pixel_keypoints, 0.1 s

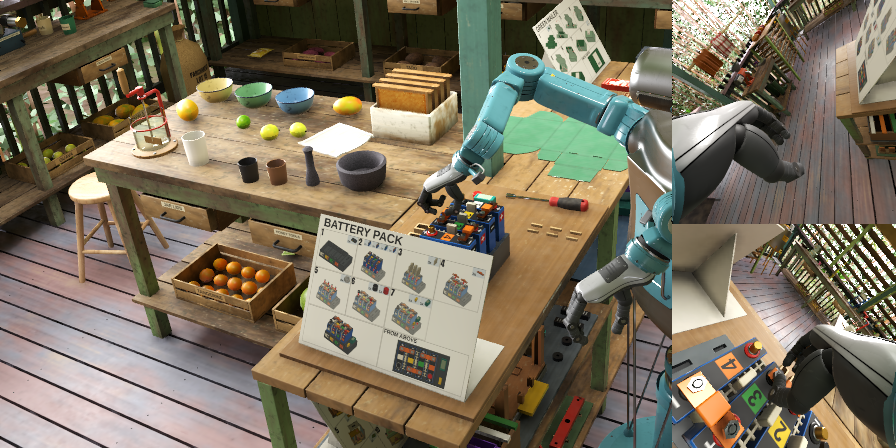R 252 -21 1916, 12 85 51, -94 -6 33, 7, tips 18 31 107, 18 63 108, 7 43 74. L 415 167 1264, 12 85 51, 98 -17 5, 43, tips 15 -18 125, 21 -76 126, 5 -76 126. Base. Camera 2036, -12 -85 -51

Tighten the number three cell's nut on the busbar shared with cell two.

R601426503609491503598490502t499500500i500500500m500500500 L763563500778651500742661500t500500500i500500500 B500500500
